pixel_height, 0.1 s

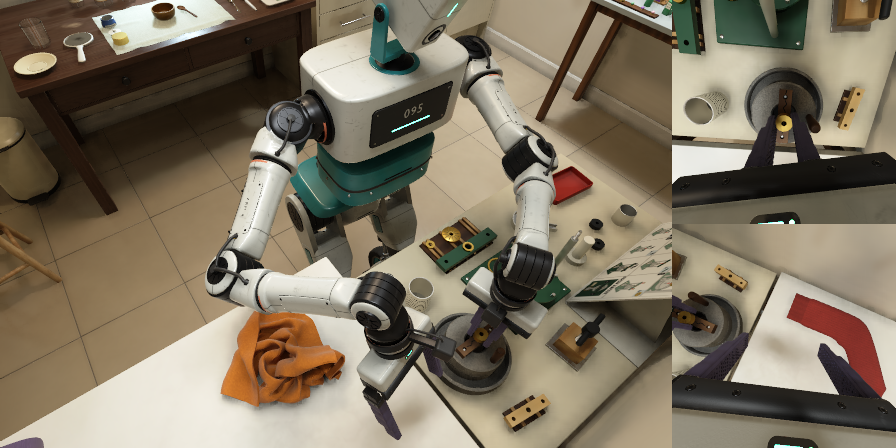R 140 745 203, 31 92 -23, -64 2 -77, 118. L 301 809 345, 0 100 0, 74 0 -68, 25. Base. Camera 923, 1 79 61, 100 -1 0

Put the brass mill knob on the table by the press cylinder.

R414397178 L481333117500489500475 B500500500
